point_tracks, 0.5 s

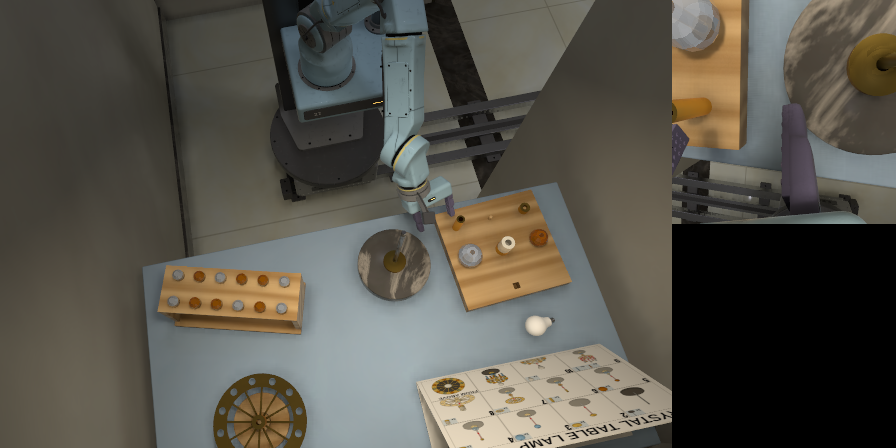R 191 2 1143, 28 76 58, -88 44 -15, 68. Base. Camera 1947, -2 -35 -94
0: (410.8, 179.9, 1.073)
1: (438.2, 215.1, 1.150)
2: (404.2, 232.7, 1.136)
base: (0.000, 0.000, 0.000)

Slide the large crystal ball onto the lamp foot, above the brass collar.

0: (444.6, 207.2, 1.053)
1: (472.7, 237.0, 1.132)
2: (441.9, 259.7, 1.115)
